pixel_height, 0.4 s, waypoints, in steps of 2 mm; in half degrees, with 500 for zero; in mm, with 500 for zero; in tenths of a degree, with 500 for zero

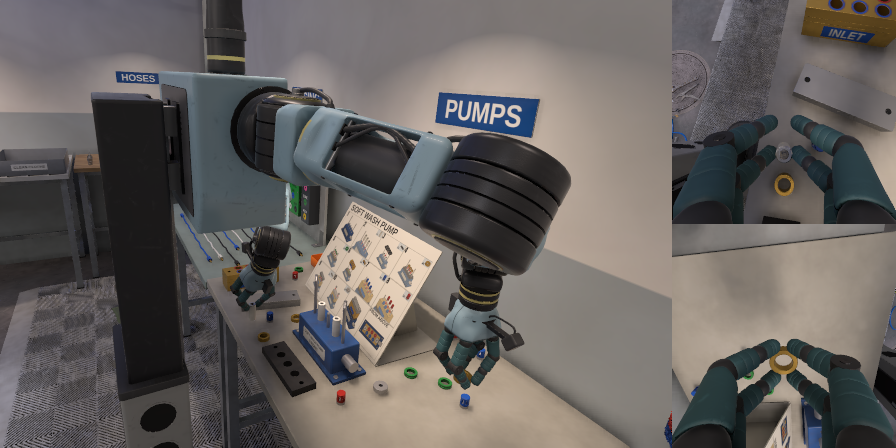R 238 447 571, -1 100 0, -91 0 -41, 6, tips 19 -11 130, 19 11 131, -19 10 131, -19 -11 130. L -190 529 925, -32 86 39, 78 0 63, 12, tips 19 14 131, 19 -14 131, -19 -15 131, -19 15 131. Base. Camera 1410, 2 32 95, 100 -5 0

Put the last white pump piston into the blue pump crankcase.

R463372482500500500498t500500500i500499500m500499500r500501500 L254294450500501500501t500500500i500500500m500506498r500495498 B500500500
